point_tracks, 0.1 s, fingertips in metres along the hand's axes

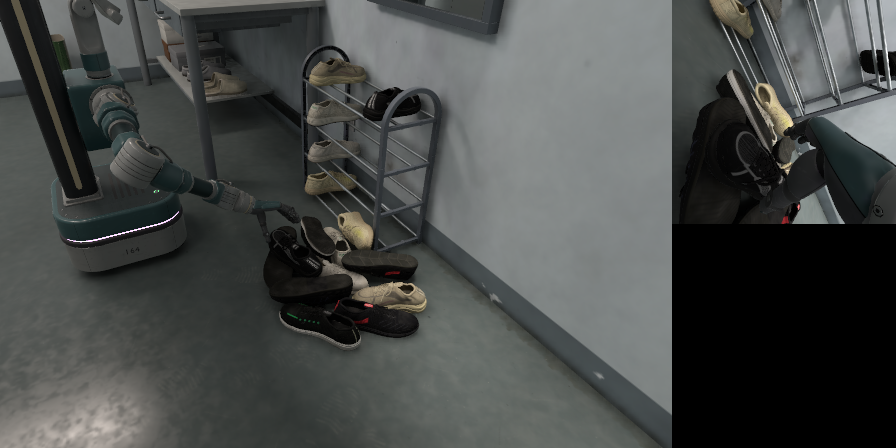R -182 18 1498, 46 83 32, 71 -56 43, 96, tips 15 -10 124, 21 103 125, 4 104 125, -13 105 122, -28 102 103. Base. Camera 1057, 2 -82 -57
0: (261.8, 197.7, 1.460)
1: (266.7, 238.4, 1.473)
2: (293.3, 218.7, 1.523)
3 thumb: (0.015, -0.010, 0.124)
4 index: (0.021, 0.103, 0.125)
5 middle: (0.004, 0.104, 0.125)
6 ring: (-0.013, 0.105, 0.122)
7 little: (-0.028, 0.102, 0.103)
base: (0.000, 0.000, 0.000)

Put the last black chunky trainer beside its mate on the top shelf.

0: (264.3, 205.8, 1.466)
1: (270.1, 246.0, 1.481)
2: (296.0, 225.5, 1.530)
3 thumb: (0.015, -0.010, 0.123)
4 index: (0.021, 0.105, 0.124)
5 middle: (0.004, 0.105, 0.125)
7 little: (-0.027, 0.102, 0.104)
